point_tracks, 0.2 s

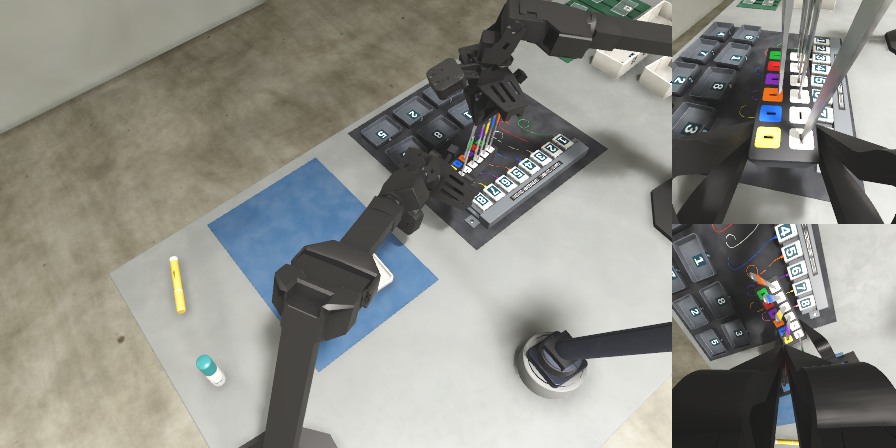R 246 -180 898, -2 53 85, 36 80 -49, 1. L 235 -95 1001, 56 -10 82, 71 58 -41, 45. Camera 888, -7 -55 -83
0: (496.1, 64.9, 0.796)
1: (473.3, 115.2, 0.903)
2: (479.2, 123.6, 0.893)
10: (431.1, 175.9, 0.902)
11: (469.8, 183.4, 0.988)
12: (443.0, 165.3, 1.014)

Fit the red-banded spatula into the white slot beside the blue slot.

0: (496.2, 68.4, 0.793)
1: (471.5, 119.7, 0.898)
2: (479.4, 126.9, 0.890)
10: (431.1, 175.9, 0.902)
11: (467.6, 181.9, 0.990)
12: (445.1, 166.8, 1.012)
